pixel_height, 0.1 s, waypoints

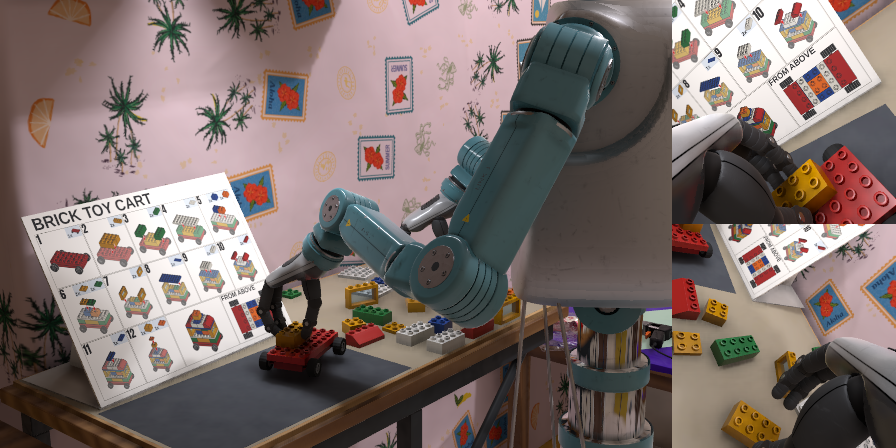R 149 497 1726, 0 100 0, -99 0 10, 42, tips 15 18 124, 24 75 125, 6 75 125. L -79 513 1450, 0 100 1, 92 1 -39, 25, tips 15 -27 124, 25 -67 125, 6 -67 125. Base. Camera 585, -1 23 97, 100 2 0

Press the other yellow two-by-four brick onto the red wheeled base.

R423266088501499500501t500499500i500500500m500500500 L300335067500492500486t504465485i497520493m499518492 B500500500
